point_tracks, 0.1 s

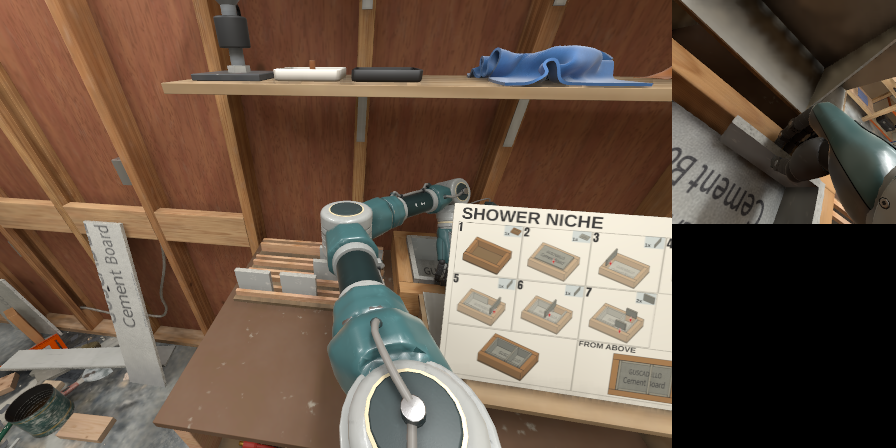R 299 145 663, 0 84 55, -2 55 -84, 10, tips 15 32 125, 21 57 126, 4 57 124, -12 54 122, -27 54 109. Base. Head -66 33. Camera 601, 0 -84 -55
0: (463.3, 242.2, 0.597)
1: (448.5, 275.0, 0.675)
2: (452.7, 283.4, 0.650)
3: (0.015, 0.032, 0.125)
4: (0.021, 0.057, 0.126)
5: (0.004, 0.057, 0.124)
6: (-0.012, 0.054, 0.122)
7: (-0.027, 0.054, 0.109)
base: (0.000, 0.000, 0.000)
head: (-1.152, 0.576)

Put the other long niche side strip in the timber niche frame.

0: (463.1, 242.7, 0.598)
1: (448.1, 275.1, 0.677)
2: (452.5, 284.1, 0.651)
4: (0.021, 0.059, 0.126)
5: (0.004, 0.058, 0.124)
6: (-0.012, 0.056, 0.122)
7: (-0.027, 0.056, 0.109)
head: (-1.151, 0.577)
